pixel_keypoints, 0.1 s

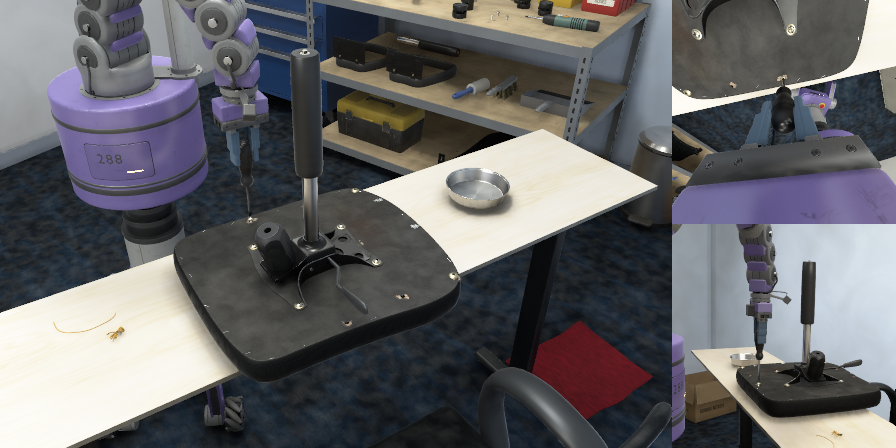R -182 -136 1272, -1 82 57, -87 28 -41, 29. Base. Camera 826, -1 -82 -57

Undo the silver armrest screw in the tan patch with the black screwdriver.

R403313499412396492403397507 B500500500
